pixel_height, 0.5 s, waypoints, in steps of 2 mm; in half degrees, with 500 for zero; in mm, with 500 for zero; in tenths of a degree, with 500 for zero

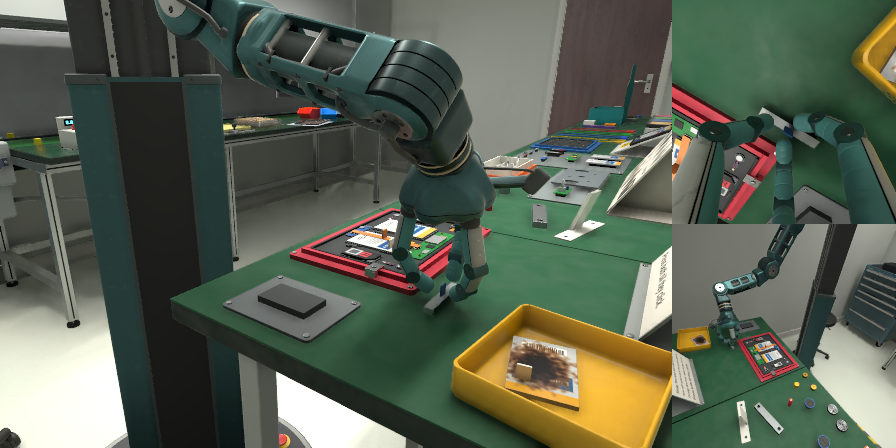R 130 227 484, 10 98 14, -59 18 -79, 25, tips 0 -21 152, 18 10 153, -18 11 153. Base. Camera 1054, 0 31 95, 100 0 0

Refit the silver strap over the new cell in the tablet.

R445279413500500500488t500502500i493495500m507496500 B500500500
